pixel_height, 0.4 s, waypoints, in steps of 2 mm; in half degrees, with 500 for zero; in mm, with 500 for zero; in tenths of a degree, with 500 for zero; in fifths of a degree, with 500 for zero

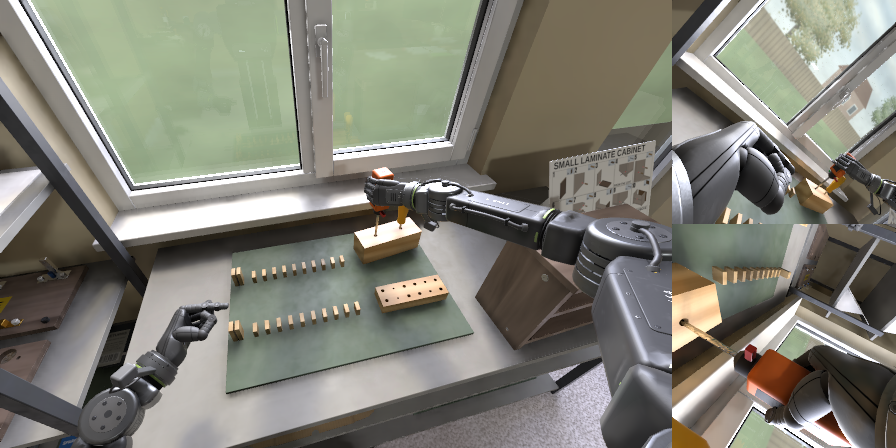R 109 440 621, -15 32 94, -98 5 -18, 24, tips 11 16 105, 17 60 107, 3 46 101, -11 45 97, -23 59 92. L -209 468 285, 89 0 46, 46 0 -89, 0, tips 18 -37 68, 14 -40 105, 5 -36 62, -8 -34 56, -19 -32 50. Base. Head -14 42. Camera 1406, 0 67 74, 100 0 0

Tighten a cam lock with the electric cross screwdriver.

R376191480500500500485t498522497i500485497m502489493r502490495l502498500 L222307469t500500500i500500500m500500500r500500500l500500500 B500500500 E500500
